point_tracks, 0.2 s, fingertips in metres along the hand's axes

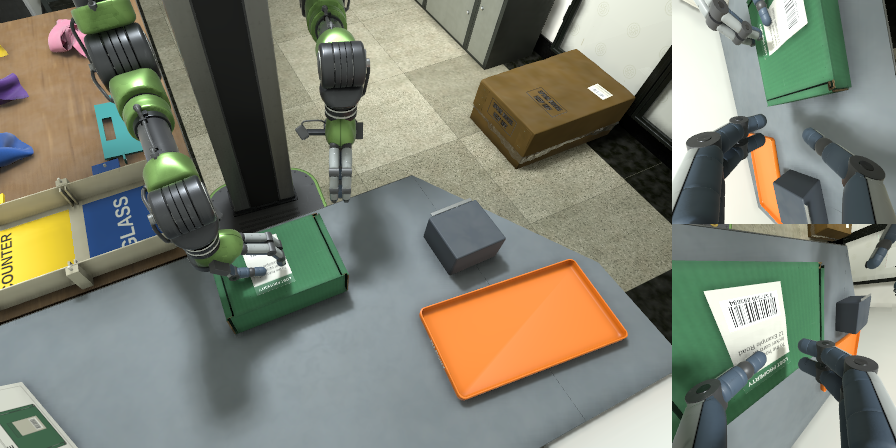R -126 73 802, 64 25 73, 71 -57 -42, 34, tips 0 -28 146, 12 23 146, -12 23 146. L 8 -62 834, -1 98 19, 1 -19 98, 39, tips 0 29 145, 12 -27 147, -12 -28 146. Base. Camera 821, 0 -55 -84
0: (213.8, 248.4, 0.714)
1: (258.6, 269.5, 0.813)
2: (277.2, 254.2, 0.791)
3 thumb: (0.000, -0.028, 0.146)
4 index: (0.012, 0.023, 0.146)
5 middle: (-0.012, 0.023, 0.146)
10: (339.7, 127.8, 0.811)
11: (339.1, 189.3, 0.863)
12: (339.2, 192.9, 0.805)
13 thumb: (0.000, 0.029, 0.145)
14 index: (0.012, -0.027, 0.147)
15 middle: (-0.012, -0.028, 0.146)
base: (0.000, 0.000, 0.000)

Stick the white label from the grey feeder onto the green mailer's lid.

0: (217.5, 252.8, 0.733)
1: (260.0, 272.8, 0.835)
2: (280.8, 255.8, 0.807)
3 thumb: (0.000, -0.036, 0.148)
4 index: (0.012, 0.024, 0.147)
10: (355.3, 126.1, 0.805)
11: (352.6, 187.4, 0.861)
12: (352.6, 191.8, 0.802)
13 thumb: (0.000, 0.030, 0.145)
14 index: (0.012, -0.028, 0.147)
